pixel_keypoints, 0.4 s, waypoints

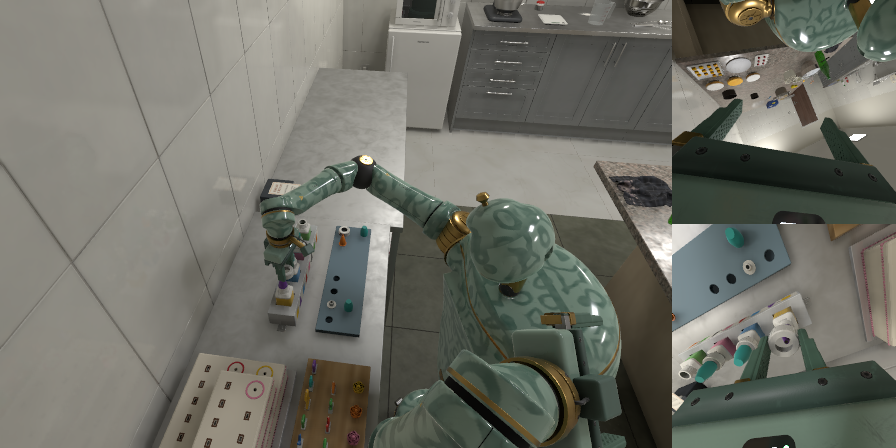R -137 127 1071, 1 73 69, -36 64 -68, 38. L 281 166 419, 81 11 58, -4 -97 24, 110. Base. Camera 1846, 0 -72 -69

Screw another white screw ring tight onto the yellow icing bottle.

R440523508448559505440579510 L704754500 B500500500
